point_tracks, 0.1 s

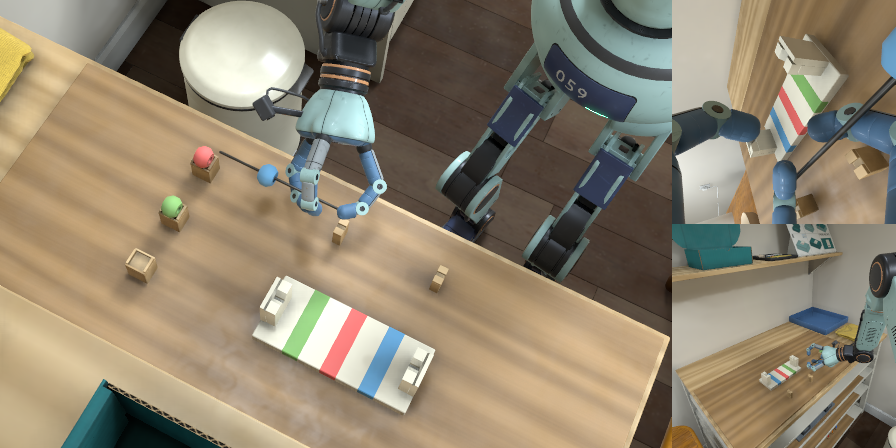R -18 -10 1162, -17 98 6, 32 -1 95, 37, tips 0 -27 132, 23 13 133, -22 13 132. Camera 1178, 5 -39 -92
0: (337.2, 115.4, 1.154)
1: (312.2, 214.3, 1.135)
2: (327.9, 214.3, 1.189)
3: (0.000, -0.027, 0.132)
4: (0.023, 0.013, 0.133)
5: (-0.022, 0.013, 0.132)

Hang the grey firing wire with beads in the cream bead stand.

0: (339.6, 114.3, 1.155)
1: (315.2, 213.2, 1.136)
2: (330.7, 213.2, 1.190)
4: (0.022, 0.013, 0.133)
5: (-0.023, 0.014, 0.132)
